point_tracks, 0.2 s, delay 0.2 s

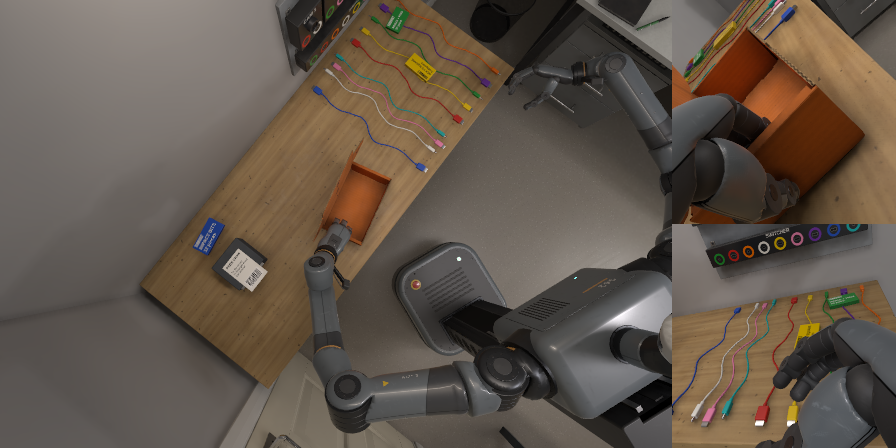R 540 -370 1132, -57 59 57, -69 -72 5, 45, tips 16 16 123, 26 78 124, 6 78 124, -15 78 121. L 7 42 1215, -8 -2 100, -52 86 -2, 6, tips 17 -46 122, 26 -69 124, 6 -68 124, -14 -66 121. Base. Camera 2068, 0 -8 -100
0: (556.3, 62.6, 1.063)
1: (527.6, 104.5, 1.130)
2: (511.5, 88.9, 1.134)
3: (0.016, 0.016, 0.123)
4: (0.026, 0.078, 0.124)
5: (0.006, 0.078, 0.124)
6: (-0.015, 0.078, 0.121)
10: (340.8, 238.7, 1.095)
11: (335.2, 240.0, 1.215)
12: (339.5, 232.8, 1.215)
13: (0.017, -0.046, 0.122)
14: (0.026, -0.069, 0.124)
15: (0.006, -0.068, 0.124)
16: (-0.014, -0.066, 0.121)
base: (0.000, 0.000, 0.000)

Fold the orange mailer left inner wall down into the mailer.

0: (553.1, 62.2, 1.063)
1: (525.1, 104.4, 1.130)
2: (508.7, 88.7, 1.134)
3: (0.016, 0.015, 0.124)
6: (-0.016, 0.079, 0.121)
10: (339.0, 242.5, 1.095)
11: (334.1, 242.7, 1.214)
12: (337.3, 237.1, 1.215)
13: (0.017, -0.050, 0.121)
14: (0.026, -0.067, 0.123)
15: (0.006, -0.067, 0.123)
16: (-0.014, -0.064, 0.120)
base: (0.000, 0.000, -0.011)
